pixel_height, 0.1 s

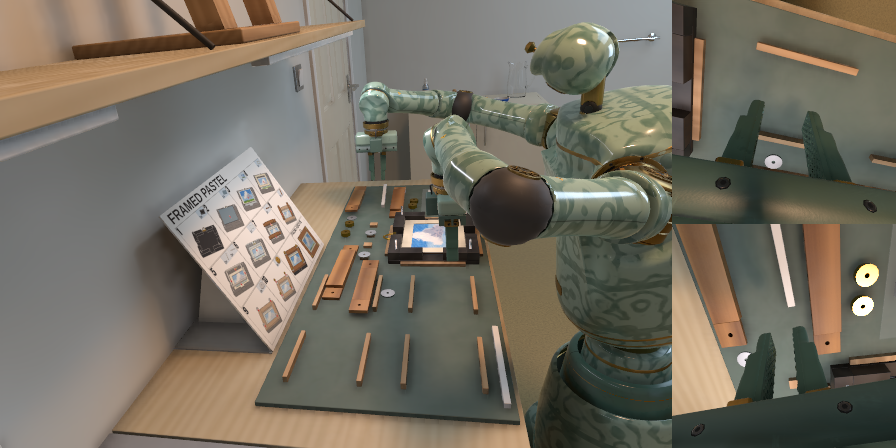R 77 423 1294, -2 100 0, 99 2 -11, 17. L 179 428 821, 2 100 0, -17 0 -99, 35. Base. Camera 531, -4 40 92, 100 10 0

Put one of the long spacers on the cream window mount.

R377174108 L451248103 B500449500
